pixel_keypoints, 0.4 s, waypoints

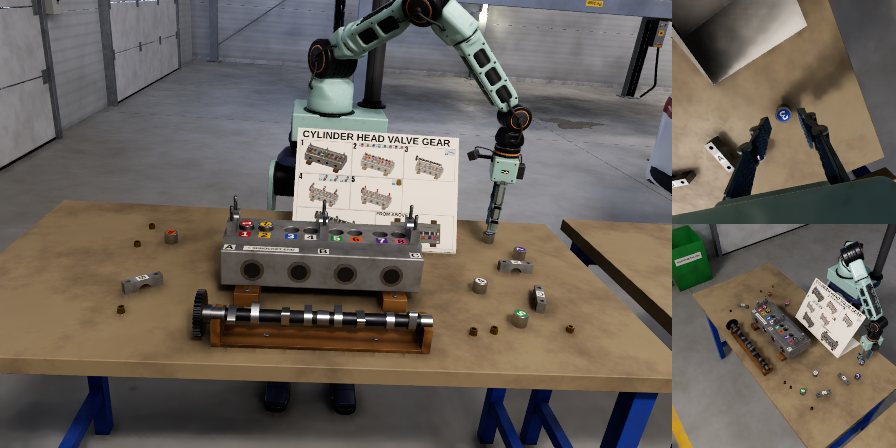R 417 -8 1424, -7 91 40, 22 -37 90, 48. Base. Camera 1387, 7 -92 -39

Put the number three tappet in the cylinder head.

R662437504654506503653492503 B500500500
